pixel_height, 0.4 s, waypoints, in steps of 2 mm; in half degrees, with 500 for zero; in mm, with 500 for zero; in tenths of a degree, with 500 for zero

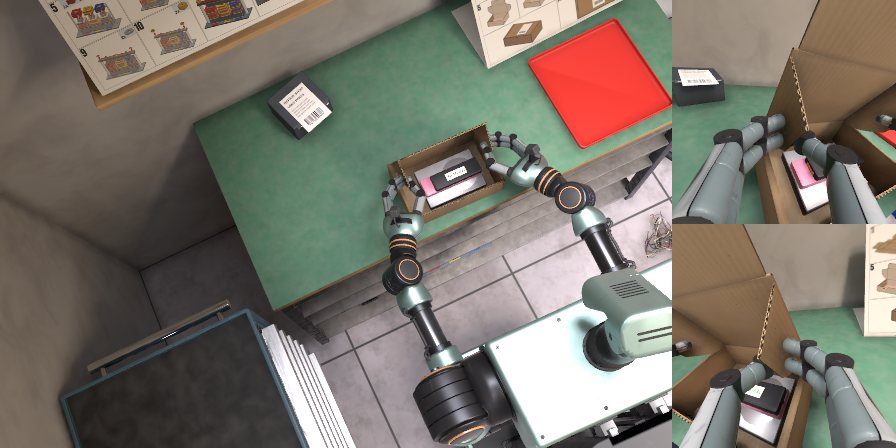R 142 1617 646, -72 23 66, 70 18 70, 0, tips 0 -9 146, 12 7 146, -12 8 145. L -53 1618 563, 3 23 97, 99 -17 1, 0, tips 0 9 146, 12 -7 146, -12 -7 146. Base. Camera 2571, -12 95 28, 99 13 0

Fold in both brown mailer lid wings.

R488152466522496509500t500526484i500478488m500481492 L406188465522503510501t500473483i500520489m500521490 B500500500
